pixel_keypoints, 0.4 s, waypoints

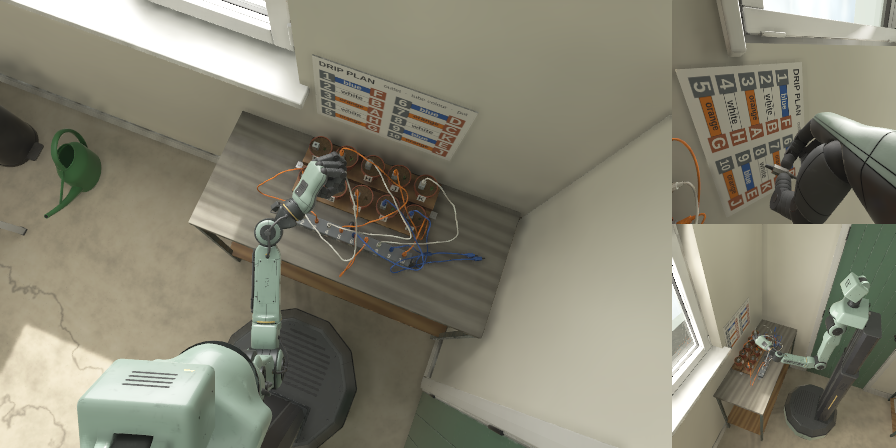R 31 -138 1282, 89 -19 42, 7 -85 -53, 0, tips 23 41 128, 25 67 130, 8 54 76, -13 51 67. Base. Camera 1519, 0 -24 -97

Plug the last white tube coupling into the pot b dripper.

R460436561498422553497416559t501509496i501491495m500500500r500499500
